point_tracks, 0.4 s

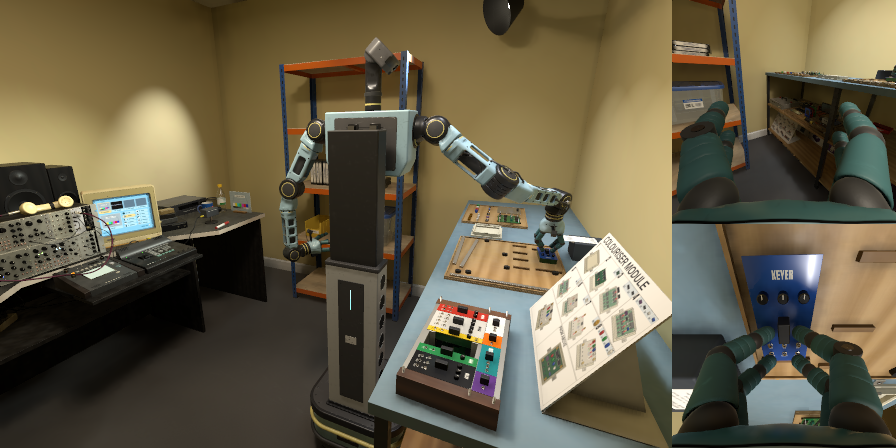R 862 93 1387, 13 86 50, -91 -11 41, 17, tips 18 -17 131, 19 16 131, -19 16 131, -19 -17 131. L -18 82 1679, 85 -25 46, 51 20 -84, 112, tips 19 66 131, 19 -66 131, -19 -66 131, -19 66 131. Base. Camera 1401, -2 -96 -28
0: (551.9, 220.5, 1.327)
1: (551.6, 246.5, 1.379)
2: (541.0, 245.3, 1.395)
3: (0.018, -0.017, 0.131)
4: (0.019, 0.016, 0.131)
5: (-0.019, 0.016, 0.131)
6: (-0.019, -0.017, 0.131)
10: (309.8, 246.4, 1.624)
11: (338.2, 242.9, 1.624)
12: (324.9, 236.5, 1.734)
13: (0.019, 0.066, 0.131)
14: (0.019, -0.066, 0.131)
15: (-0.019, -0.066, 0.131)
16: (-0.019, 0.066, 0.131)
base: (0.000, 0.000, 0.000)

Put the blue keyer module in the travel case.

0: (551.9, 220.5, 1.327)
1: (549.8, 246.3, 1.382)
2: (542.8, 245.5, 1.392)
3: (0.018, -0.010, 0.131)
4: (0.019, 0.009, 0.131)
5: (-0.019, 0.010, 0.131)
6: (-0.019, -0.010, 0.131)
